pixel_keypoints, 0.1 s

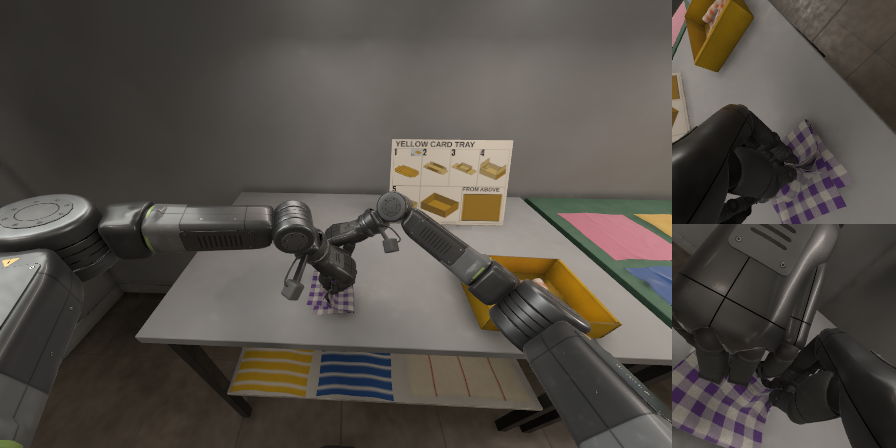R -8 104 600, -20 77 61, -98 -17 -11, 0, tips 16 38 125, 21 51 126, 5 47 125, -12 47 121, -28 49 109. L -10 154 537, -20 61 77, -98 -18 -11, 0, tips 13 -39 125, 21 -50 126, 4 -50 127, -12 -47 121, -28 -49 109. Base. Head 2 34. Camera 1360, 0 -79 -62

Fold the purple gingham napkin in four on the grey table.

R506507501500557501492556501t504538479i498477489m500489493r500500500l500500500 L506560503490594502498596502t507462479i497524488m502513492r500500500l500500500 B500500500 E499500
